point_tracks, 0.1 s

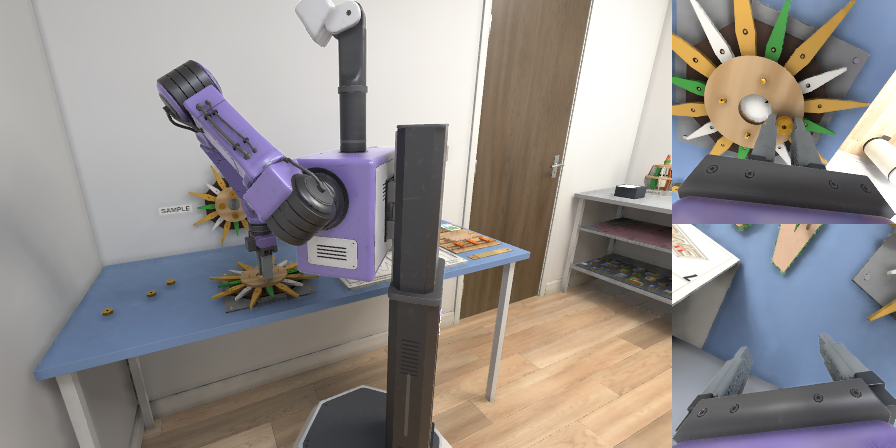R -169 19 1237, 2 96 29, -38 28 -88, 94. L -203 140 918, 2 96 29, 54 23 -81, 23. Base. Camera 455, -2 -96 -29
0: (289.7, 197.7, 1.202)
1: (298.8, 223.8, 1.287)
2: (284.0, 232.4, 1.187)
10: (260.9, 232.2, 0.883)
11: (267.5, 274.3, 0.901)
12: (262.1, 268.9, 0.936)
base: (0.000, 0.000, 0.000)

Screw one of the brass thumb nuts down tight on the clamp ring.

0: (289.7, 197.8, 1.202)
1: (298.8, 223.8, 1.287)
2: (284.0, 232.4, 1.187)
10: (261.1, 233.6, 0.885)
11: (266.2, 274.1, 0.912)
12: (263.6, 271.5, 0.928)
